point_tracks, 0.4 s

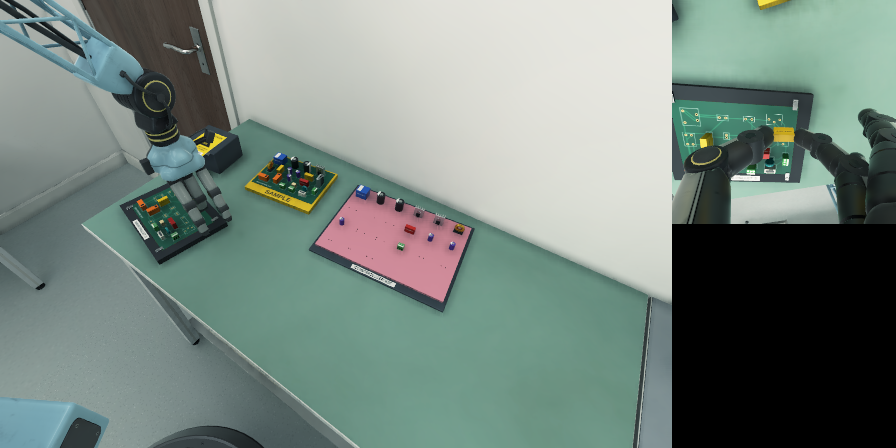R -344 -56 828, 3 68 74, 69 52 -51, 21, tips 0 -23 176, 30 95 176, 0 21 178, -30 95 176. Camera 674, 1 -66 -75
0: (174.9, 159.7, 0.740)
1: (189.6, 195.8, 0.839)
2: (197.6, 203.9, 0.818)
3: (0.000, -0.023, 0.176)
4: (0.030, 0.095, 0.176)
5: (0.000, 0.021, 0.178)
6: (-0.030, 0.095, 0.176)

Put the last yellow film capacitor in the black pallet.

0: (160.4, 172.0, 0.765)
1: (177.5, 207.1, 0.860)
2: (182.0, 212.5, 0.846)
3: (0.000, -0.017, 0.173)
5: (0.000, 0.009, 0.174)
